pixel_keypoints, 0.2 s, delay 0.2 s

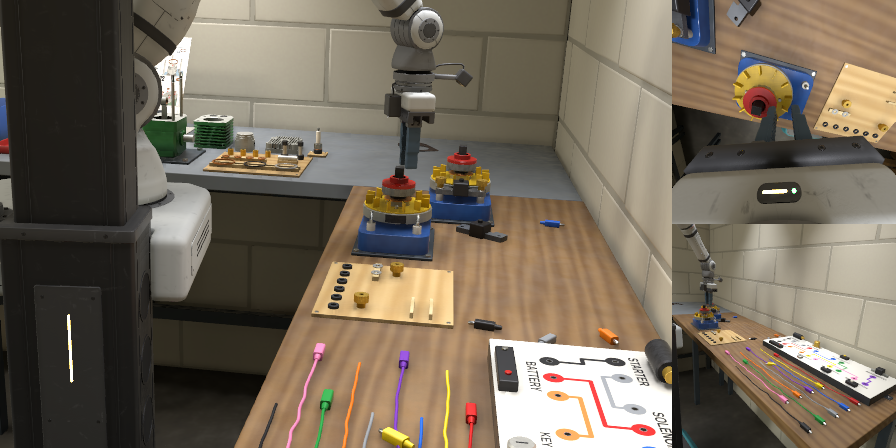R 126 -111 1522, -4 96 29, 21 29 -93, 21. Base. Camera 473, 4 -96 -28

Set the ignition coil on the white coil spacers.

R617308531606404529619411532 B500500500
